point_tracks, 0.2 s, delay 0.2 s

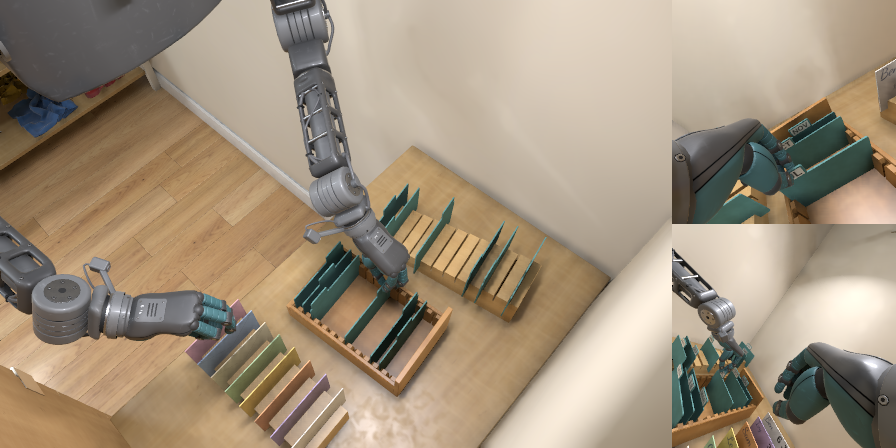R -178 155 812, 56 42 71, 83 -29 -47, 10, tips 15 34 124, 24 59 125, 6 59 126, -10 40 66. L 96 113 1025, 11 58 81, -79 -44 43, 0, tips 15 -39 124, 24 -53 126, 6 -54 125, -11 -43 55. Base. Camera 1063, -7 -51 -86
0: (158.1, 298.3, 0.726)
1: (213.2, 325.3, 0.819)
2: (227.1, 321.3, 0.805)
3: (0.015, 0.034, 0.124)
4: (0.024, 0.059, 0.125)
5: (0.006, 0.059, 0.126)
6: (-0.010, 0.040, 0.066)
10: (381.6, 247.9, 0.928)
11: (380.0, 278.6, 1.029)
12: (388.5, 283.6, 1.020)
13: (0.015, -0.039, 0.124)
14: (0.024, -0.053, 0.126)
15: (0.006, -0.054, 0.125)
16: (-0.011, -0.043, 0.055)
base: (0.000, 0.000, 0.000)

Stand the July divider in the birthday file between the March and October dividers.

0: (158.2, 298.3, 0.726)
1: (213.2, 325.3, 0.818)
2: (227.0, 321.4, 0.804)
3: (0.015, 0.035, 0.124)
5: (0.006, 0.058, 0.125)
6: (-0.010, 0.040, 0.067)
10: (381.8, 248.0, 0.928)
11: (378.4, 277.7, 1.031)
12: (390.4, 284.8, 1.019)
13: (0.015, -0.035, 0.125)
14: (0.024, -0.058, 0.126)
15: (0.006, -0.059, 0.125)
16: (-0.010, -0.042, 0.056)
